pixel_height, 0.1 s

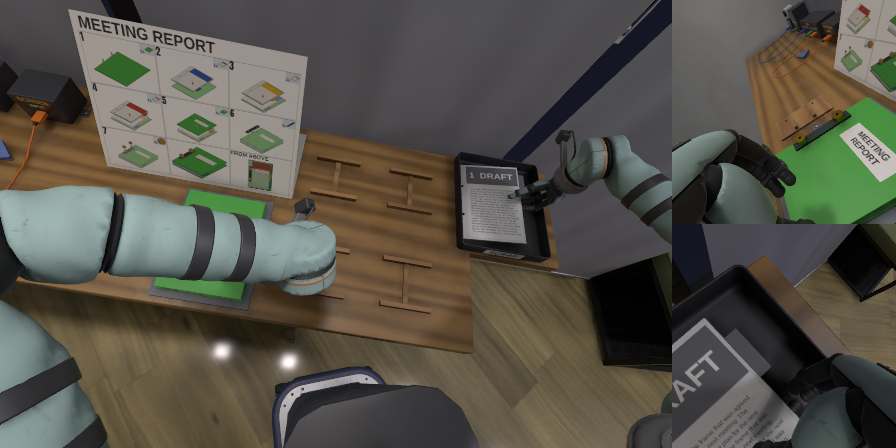R 510 633 380, -63 77 9, 76 64 -10, 31, tips 13 19 104, 18 62 105, 5 63 104. L -91 542 178, 0 98 21, 100 0 0, 31, tips 13 -17 104, 18 -61 106, 3 -61 105. Base. Camera 679, 11 90 42, 99 -12 0

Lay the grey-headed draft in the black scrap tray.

R514201037497500483504t500498500i499502500m499501500 L243258137500500500501t500500500i500500500m500500500 B500500500
